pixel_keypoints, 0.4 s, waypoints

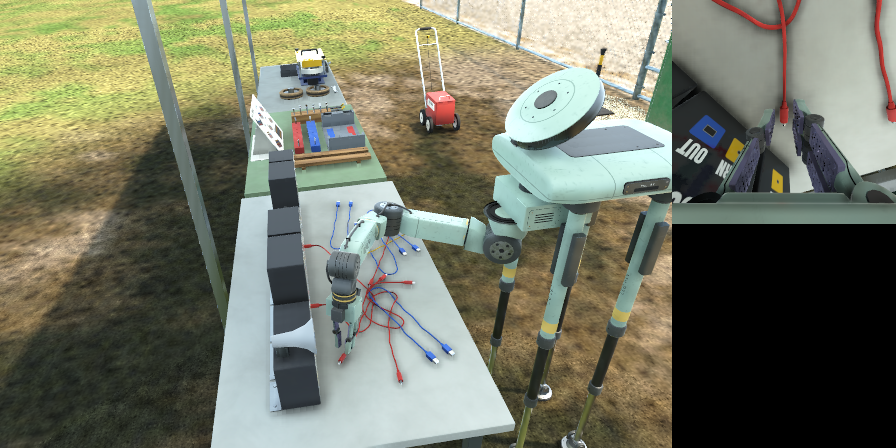R 22 328 1244, 1 91 41, 89 18 -42, 23. Base. Camera 1808, -7 -84 -53

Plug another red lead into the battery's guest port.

R508634513501684513515690513 B500500500
